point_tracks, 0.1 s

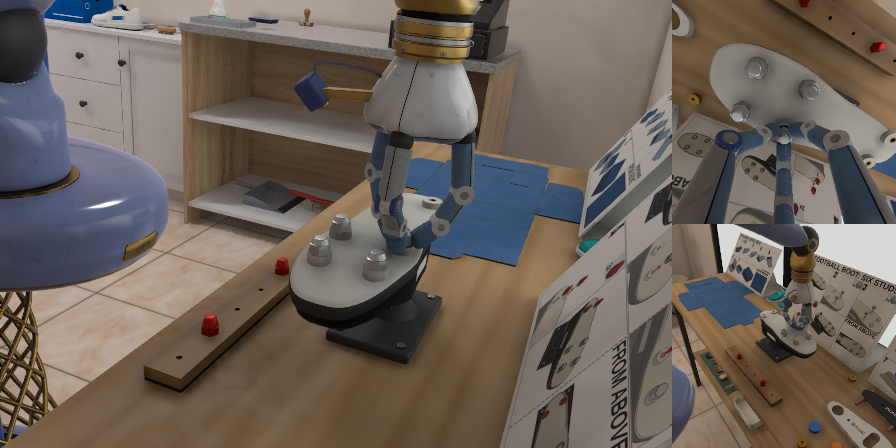R 59 6 540, -9 92 38, 46 -30 84, 12, tips 0 -14 146, 13 7 146, -12 6 146. Base. Camera 356, 8 -92 -38
0: (422.8, 92.8, 0.494)
1: (396.0, 236.0, 0.526)
2: (409.3, 224.6, 0.553)
3: (0.000, -0.014, 0.146)
4: (0.013, 0.007, 0.146)
5: (-0.012, 0.006, 0.146)
base: (0.000, 0.000, 0.000)

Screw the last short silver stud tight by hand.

0: (422.5, 91.6, 0.494)
1: (394.0, 230.5, 0.535)
2: (411.3, 226.9, 0.546)
3: (0.000, -0.006, 0.142)
4: (0.002, 0.000, 0.140)
5: (-0.001, 0.001, 0.140)
